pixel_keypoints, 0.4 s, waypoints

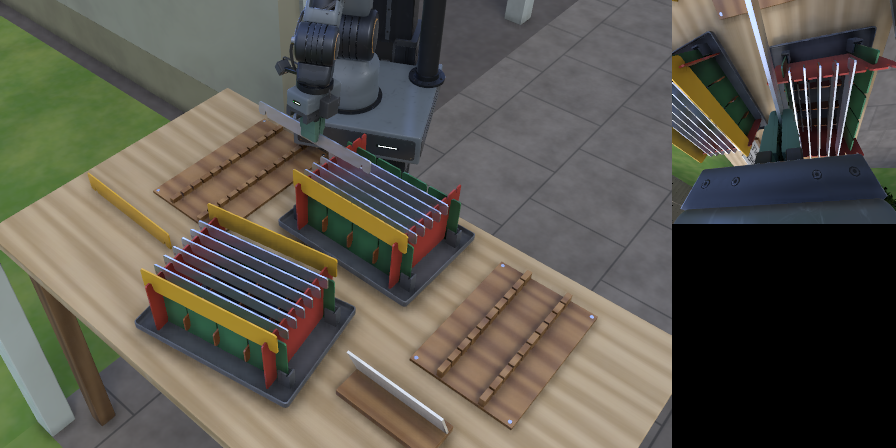R -47 -179 1425, -7 75 66, 65 -47 60, 2. Base. Camera 1952, 0 -70 -71

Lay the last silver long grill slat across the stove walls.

R552314544545389547551384544 B500500500
